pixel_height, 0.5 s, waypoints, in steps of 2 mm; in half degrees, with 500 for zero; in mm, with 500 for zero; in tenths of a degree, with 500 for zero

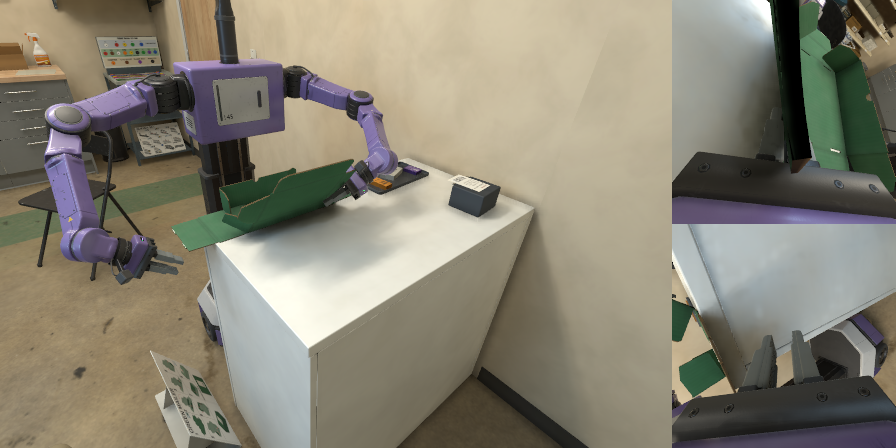R -412 601 741, 68 60 43, -48 80 -36, 22. L -12 488 936, -81 50 -30, -54 -44 71, 9. Base. Camera 1442, 2 52 85, 100 -4 0

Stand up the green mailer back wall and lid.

R175264420500500500500 L326197480499500498491
